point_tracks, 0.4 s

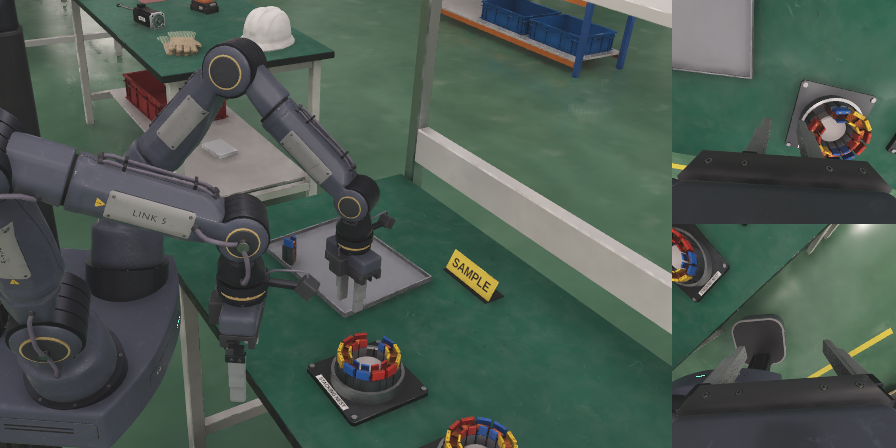R -128 196 1058, -4 86 51, -5 51 -86, 110. L 27 145 1451, -5 86 51, 62 43 -66, 37. Base. Camera 980, 4 -86 -51
0: (242.5, 293.0, 0.997)
1: (250.9, 332.7, 1.114)
2: (236.5, 394.5, 1.002)
10: (352.7, 245.9, 1.389)
11: (358.4, 305.5, 1.432)
12: (339.8, 291.0, 1.470)
base: (0.000, 0.000, 0.000)

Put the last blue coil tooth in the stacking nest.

0: (242.5, 292.8, 0.997)
1: (250.8, 332.5, 1.114)
2: (236.4, 394.3, 1.002)
10: (328.1, 217.0, 1.477)
11: (339.1, 270.0, 1.533)
12: (312.2, 265.3, 1.543)
